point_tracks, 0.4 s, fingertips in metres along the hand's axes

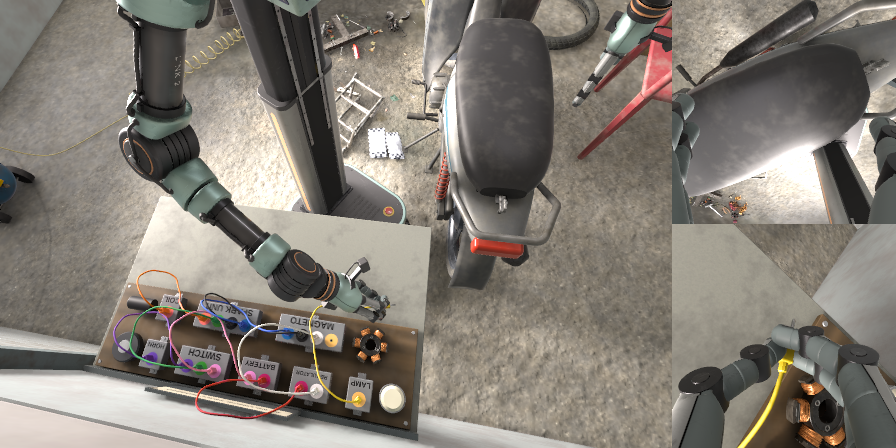R 95 169 764, 73 33 60, 38 54 -75, 0, tips 0 -7 144, 12 -1 143, -12 13 148. L 558 -315 758, 9 39 91, -64 72 -24, 126, tips 0 75 145, 12 -74 147, -12 -74 147. Base. Camera 844, -10 -39 -91
0: (339.0, 288.9, 0.692)
1: (376.8, 298.0, 0.772)
2: (381.1, 304.6, 0.757)
3 thumb: (0.000, -0.007, 0.144)
4 index: (0.012, -0.001, 0.143)
5 middle: (-0.012, 0.013, 0.148)
10: (632.7, 25.8, 0.648)
11: (578.7, 98.1, 0.740)
12: (610.3, 55.6, 0.776)
13 thumb: (0.000, 0.075, 0.145)
14 index: (0.012, -0.074, 0.147)
15 middle: (-0.012, -0.074, 0.147)
base: (0.000, 0.000, 0.000)

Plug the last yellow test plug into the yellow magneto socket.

0: (346.8, 284.2, 0.605)
1: (366.6, 304.9, 0.702)
2: (374.3, 310.1, 0.689)
3 thumb: (0.000, 0.004, 0.139)
4 index: (0.012, -0.002, 0.142)
5 middle: (-0.012, -0.004, 0.140)
10: (632.9, 25.9, 0.648)
11: (578.8, 98.1, 0.740)
12: (610.4, 55.7, 0.776)
